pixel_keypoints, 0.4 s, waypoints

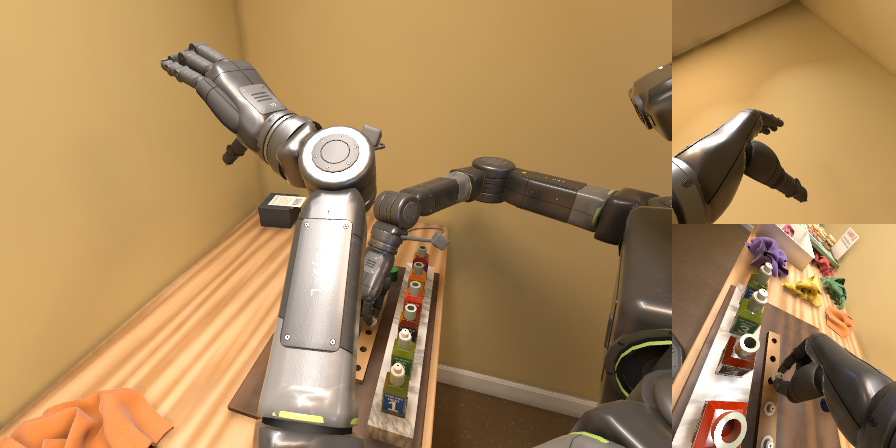R 72 187 682, 3 87 50, -62 41 -67, 1, tips 15 35 124, 16 57 126, 7 44 66, -10 41 58, -22 40 53. L -159 -143 436, -73 2 68, 29 92 28, 96, tips 15 12 123, 21 -106 124, 4 -106 125, -13 -107 122, -28 -104 102. Camera 574, -2 -87 -49

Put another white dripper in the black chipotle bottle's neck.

R566514391563593399560600404t501508497i501492497m500501499r500500500l500500500 L431292498
